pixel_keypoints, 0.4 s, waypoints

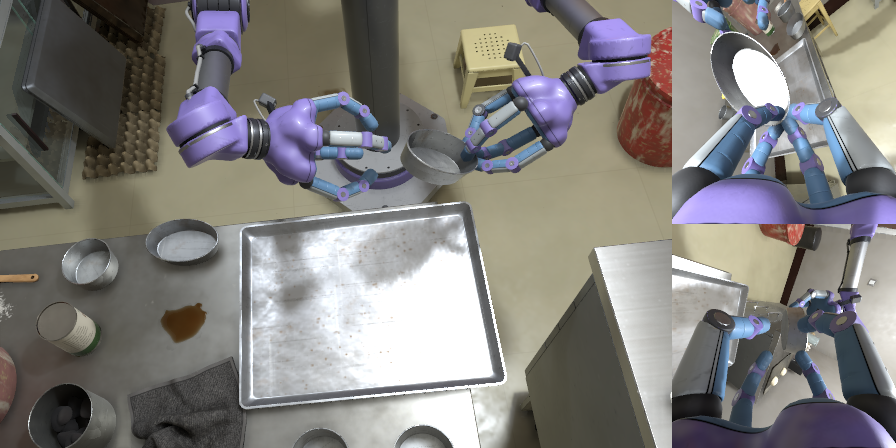R 51 -120 968, 88 2 48, 48 -2 -88, 60, tips 0 -40 178, 40 0 178, 0 40 178, -40 0 178. L 235 -119 1028, -78 53 34, -36 -82 45, 11, tips 0 17 177, 10 -1 179, -3 -13 176, -4 2 176. Camera 1094, -10 -47 -88

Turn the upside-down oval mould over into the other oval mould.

R474376476519418489554395494t500499500i502500501m500502501r498500500 L702340471644409485650421487t501495497i481500488m503511494r511498493
